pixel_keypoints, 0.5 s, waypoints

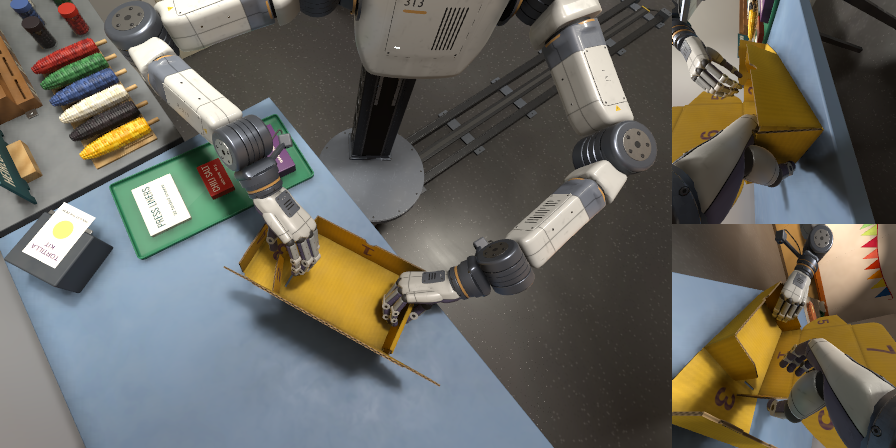R -88 55 658, -21 75 63, 88 43 -21, 52, tips 15 13 125, 21 80 126, 4 80 126, -13 81 122, -27 83 109. L 131 181 701, -29 81 51, 92 39 -9, 11, tips 15 -35 124, 21 -62 125, 4 -60 126, -13 -66 121, -27 -60 109. Base. Camera 1537, 5 -36 -93

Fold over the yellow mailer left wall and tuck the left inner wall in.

R467478601442549553466562569t500508500i500487500m500488500r500490500l500490500 L589568505569638505558629504t499500500i500500500m500501499r500499500l500501500 B500500500
